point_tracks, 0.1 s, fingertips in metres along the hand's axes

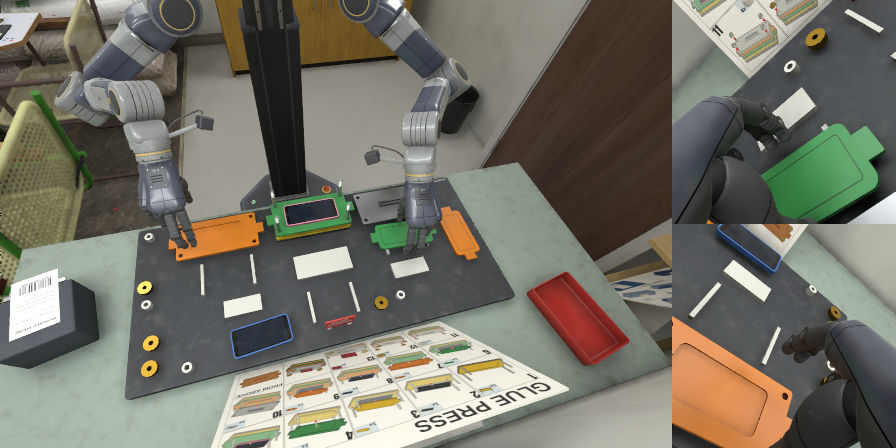R -311 -9 650, -5 55 83, 25 81 -52, 96, tips 15 -10 124, 24 104 125, 6 105 126, -10 40 66, -22 39 60. L 162 21 723, -5 55 83, -15 -83 54, 70, tips 15 -4 124, 24 -89 125, 6 -89 125, -10 -40 66, -22 -39 59. Base. Camera 654, 5 -53 -84
0: (163.5, 181.0, 0.550)
1: (187.3, 197.6, 0.680)
2: (187.2, 242.2, 0.620)
3 thumb: (0.015, -0.010, 0.124)
4 index: (0.024, 0.104, 0.125)
5 middle: (0.006, 0.105, 0.126)
6 ring: (-0.010, 0.040, 0.066)
7 little: (-0.022, 0.039, 0.060)
10: (418.2, 200.7, 0.623)
11: (399.2, 216.4, 0.747)
12: (409.8, 248.8, 0.698)
13 thumb: (0.015, -0.004, 0.124)
14 index: (0.024, -0.089, 0.125)
15 middle: (0.006, -0.089, 0.125)
16 ring: (-0.010, -0.040, 0.066)
17 little: (-0.022, -0.039, 0.059)
base: (0.000, 0.000, 0.000)

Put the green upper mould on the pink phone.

0: (163.6, 181.0, 0.550)
1: (187.4, 197.5, 0.680)
2: (187.2, 242.1, 0.620)
3 thumb: (0.015, -0.011, 0.124)
7 little: (-0.021, 0.039, 0.060)
10: (417.8, 200.3, 0.627)
11: (398.5, 215.9, 0.751)
12: (410.1, 248.0, 0.703)
15 middle: (0.006, -0.090, 0.125)
16 ring: (-0.010, -0.040, 0.065)
17 little: (-0.021, -0.039, 0.059)
